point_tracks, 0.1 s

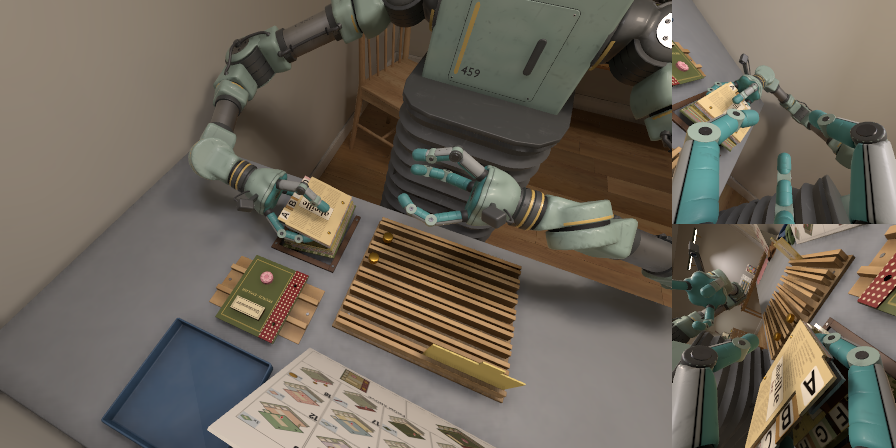R -37 -13 638, 88 48 1, -26 46 85, 65, tips 0 -41 147, 35 20 147, -35 20 147. L 128 -77 517, -91 -33 24, 0 -59 -81, 65, tips 0 40 147, 35 -20 147, -35 -20 147. Base. Camera 588, 2 -59 -81
0: (262.4, 186.8, 0.637)
1: (320.8, 205.2, 0.602)
2: (311.6, 226.0, 0.674)
3: (0.000, -0.041, 0.147)
4: (0.035, 0.020, 0.147)
5: (-0.035, 0.020, 0.147)
10: (492.4, 198.5, 0.488)
11: (420.7, 154.7, 0.483)
12: (410.0, 192.5, 0.551)
13: (0.000, 0.040, 0.147)
14: (0.035, -0.020, 0.147)
15: (-0.035, -0.020, 0.147)
base: (0.000, 0.000, 0.000)

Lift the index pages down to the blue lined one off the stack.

0: (261.6, 186.3, 0.637)
1: (319.7, 205.0, 0.603)
2: (311.0, 225.3, 0.673)
3: (0.000, -0.040, 0.147)
5: (-0.034, 0.017, 0.146)
10: (492.4, 198.6, 0.488)
11: (420.8, 154.5, 0.483)
12: (410.0, 192.7, 0.552)
13: (0.000, 0.040, 0.146)
14: (0.035, -0.021, 0.147)
